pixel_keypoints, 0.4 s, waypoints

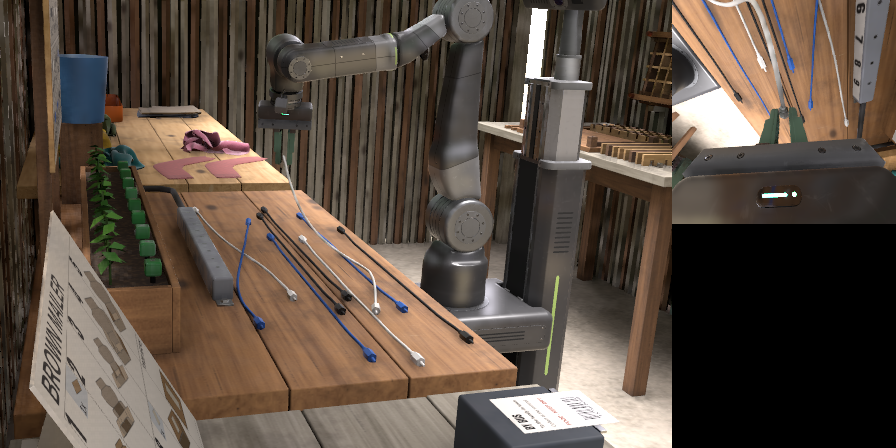R -112 -142 1720, -6 90 44, -100 -4 -6, 13. Base. Camera 1275, 5 -97 -25

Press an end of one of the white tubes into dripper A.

R429315421431408401421407403 B500500500
